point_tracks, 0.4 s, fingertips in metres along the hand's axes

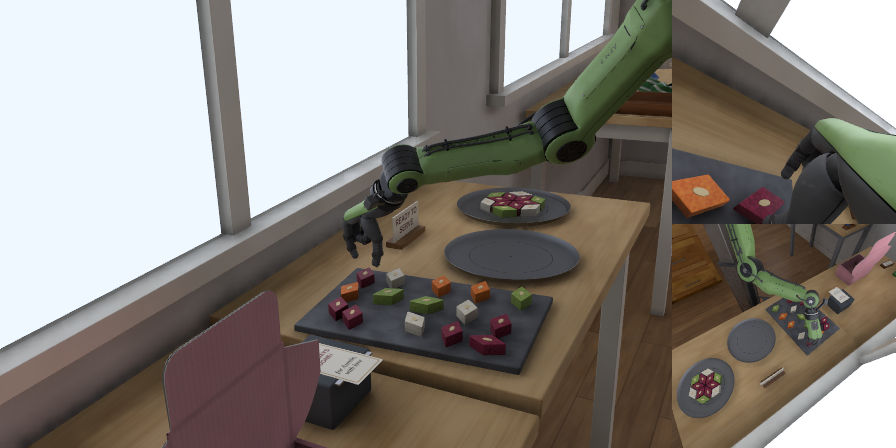R 56 62 1437, 10 92 39, -66 -23 71, 27, tips 15 17 124, 15 76 126, 6 43 74, -10 40 66. Base. Camera 622, -5 -94 -34
0: (358.6, 197.9, 1.390)
1: (372.2, 258.1, 1.420)
2: (355.6, 251.7, 1.453)
3 thumb: (0.015, 0.017, 0.124)
4 index: (0.015, 0.076, 0.126)
5 middle: (0.006, 0.043, 0.074)
6 ring: (-0.010, 0.040, 0.066)
base: (0.000, 0.000, 0.000)

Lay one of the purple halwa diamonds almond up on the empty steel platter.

0: (360.5, 214.1, 1.403)
1: (371.4, 273.5, 1.433)
2: (357.5, 268.3, 1.460)
3 thumb: (0.015, 0.023, 0.124)
4 index: (0.015, 0.070, 0.126)
